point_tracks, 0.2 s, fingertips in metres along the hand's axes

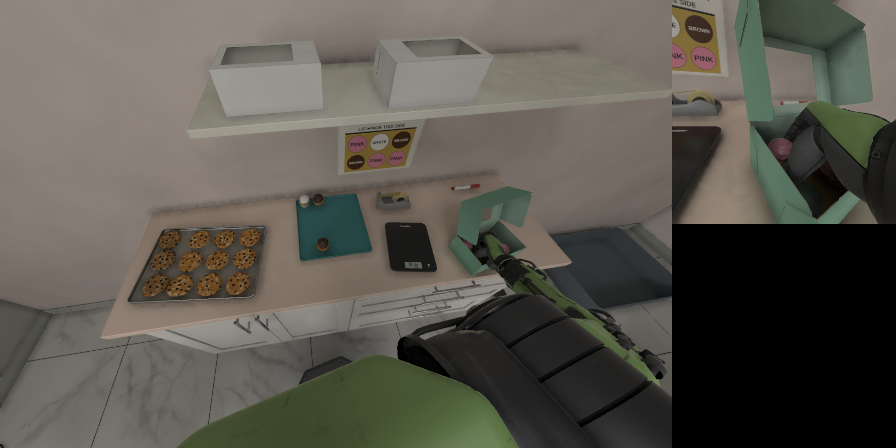R 491 81 836, -35 12 93, 43 -86 27, 22, tips 15 21 124, 15 73 125, 6 44 70, -10 40 63. Base. Camera 765, 0 -59 -80
0: (499.7, 243.8, 0.725)
1: (465.0, 249.8, 0.830)
2: (468.0, 239.9, 0.842)
3 thumb: (0.015, 0.021, 0.124)
4 index: (0.015, 0.073, 0.125)
5 middle: (0.006, 0.044, 0.070)
6 ring: (-0.010, 0.040, 0.063)
base: (0.000, 0.000, 0.000)

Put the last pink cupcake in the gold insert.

0: (499.1, 243.9, 0.725)
1: (464.6, 250.3, 0.831)
2: (467.8, 239.8, 0.843)
3 thumb: (0.015, 0.019, 0.124)
4 index: (0.015, 0.075, 0.125)
5 middle: (0.006, 0.044, 0.071)
